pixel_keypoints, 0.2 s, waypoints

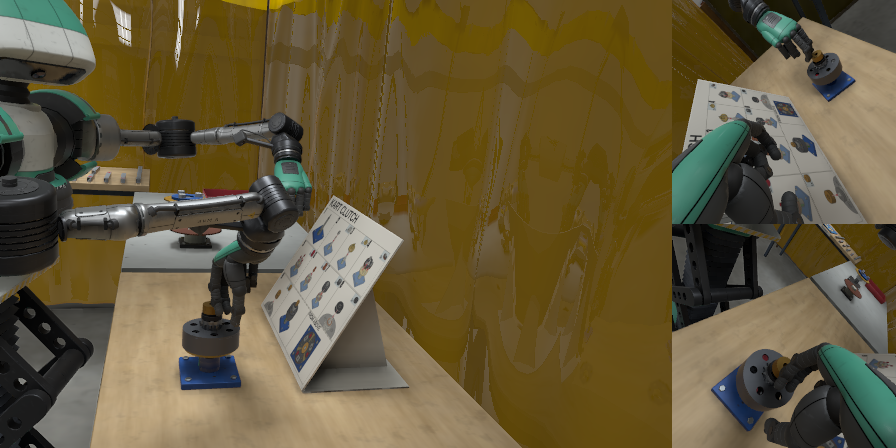R -171 140 999, -8 98 20, -53 -21 82, 35, tips 15 20 124, 23 67 124, 6 73 125, -10 40 66, -21 39 60. L -115 3 1317, -8 98 20, -25 -21 95, 24, tips 16 -20 107, 16 -74 107, 6 -44 74, -10 -40 66, -21 -39 60. Base. Camera 1337, 9 -98 -20

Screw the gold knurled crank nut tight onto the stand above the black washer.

R384522491387642489374623493t500500500i501503501m501501501r500500499l500500500 L448416500443497498445503502i500500500m500500500r500500499l500500500 B500500500
